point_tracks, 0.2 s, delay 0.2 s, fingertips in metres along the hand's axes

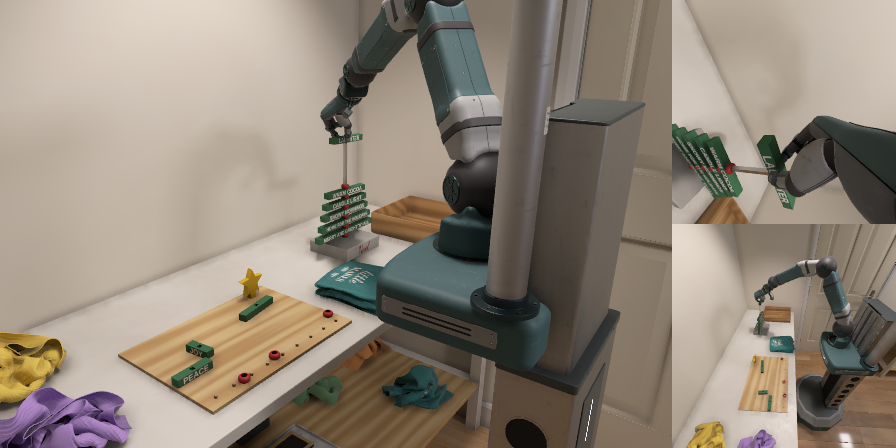R 18 -235 1501, 29 67 68, -81 -20 55, 4, tips 15 34 124, 16 61 124, 6 45 63. Base. Camera 1371, 0 -94 -33
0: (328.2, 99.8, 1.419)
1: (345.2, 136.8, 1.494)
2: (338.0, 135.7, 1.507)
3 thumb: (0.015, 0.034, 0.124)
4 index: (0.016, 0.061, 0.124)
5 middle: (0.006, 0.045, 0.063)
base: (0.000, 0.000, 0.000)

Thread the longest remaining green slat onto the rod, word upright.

0: (327.6, 96.0, 1.451)
1: (344.0, 132.8, 1.525)
2: (338.2, 132.0, 1.536)
3 thumb: (0.016, 0.041, 0.121)
4 index: (0.017, 0.054, 0.122)
